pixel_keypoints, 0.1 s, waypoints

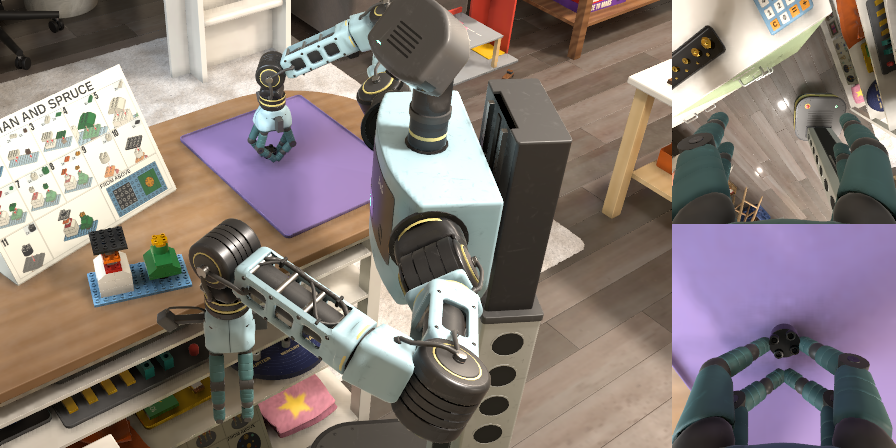R -148 -165 2110, -3 78 63, 92 -23 33, 25, tips 19 -20 130, 19 21 131, -19 5 126, -19 -5 126. L -142 207 1237, -3 78 63, -11 -63 77, 112, tips 19 66 131, 19 -66 131, -19 -66 131, -19 66 131. Base. Camera 1231, 3 -78 -63

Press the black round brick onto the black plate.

R434310486429378487440374485t500530485i500456472m500474482r500525482 L393630500395671500397779500 B500500500
